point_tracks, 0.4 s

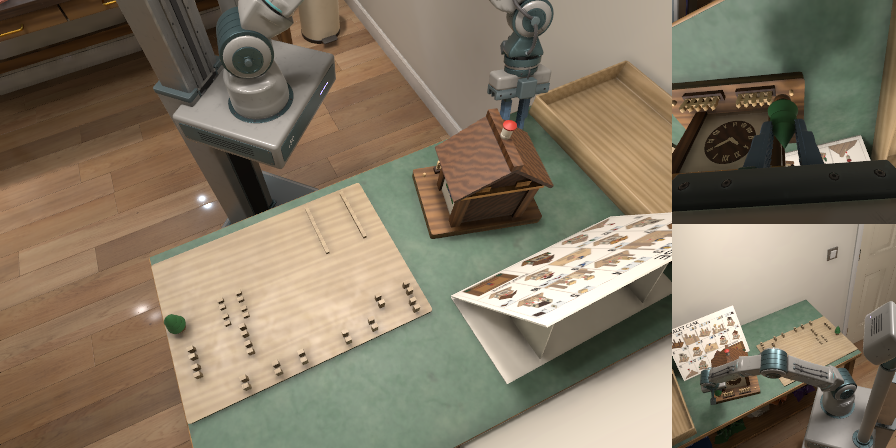R 391 -220 915, 12 78 61, 99 -16 1, 24. Base. Camera 841, -6 -49 -87
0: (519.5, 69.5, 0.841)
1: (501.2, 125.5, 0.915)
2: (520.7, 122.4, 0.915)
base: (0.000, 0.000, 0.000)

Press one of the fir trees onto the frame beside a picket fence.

0: (524.9, 89.4, 0.861)
1: (512.2, 141.8, 0.935)
2: (521.0, 140.3, 0.935)
